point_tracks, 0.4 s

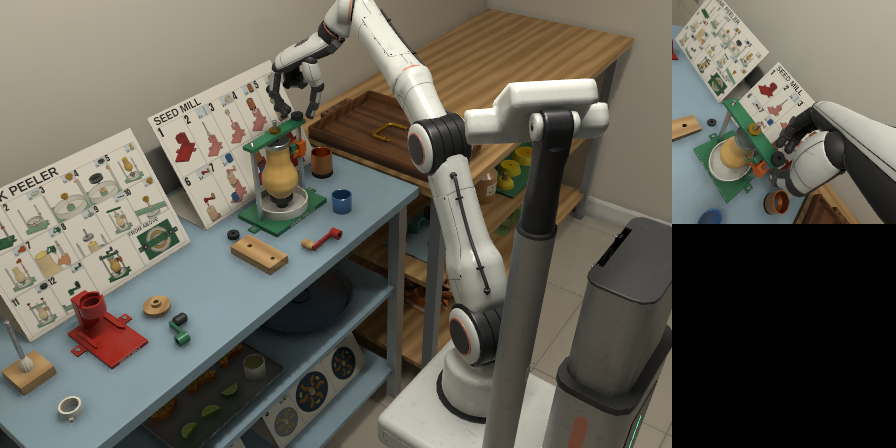R -93 -275 1617, 1 81 59, -96 -15 22, 40, tips 21 36 177, 34 97 178, 9 97 178, -14 57 94, -31 55 84. Base. Camera 985, -4 -80 -59
0: (294.4, 61.2, 1.546)
1: (308.4, 110.1, 1.610)
2: (284.7, 107.2, 1.623)
3: (0.021, 0.036, 0.177)
4: (0.034, 0.097, 0.178)
5: (0.009, 0.097, 0.178)
6: (-0.014, 0.057, 0.094)
7: (-0.031, 0.055, 0.084)
base: (0.000, 0.000, 0.000)

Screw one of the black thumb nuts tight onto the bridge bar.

0: (294.5, 62.6, 1.549)
1: (306.2, 110.8, 1.614)
2: (287.7, 109.4, 1.622)
3: (0.021, 0.044, 0.177)
4: (0.034, 0.089, 0.178)
5: (0.009, 0.091, 0.178)
6: (-0.014, 0.057, 0.093)
7: (-0.030, 0.055, 0.084)
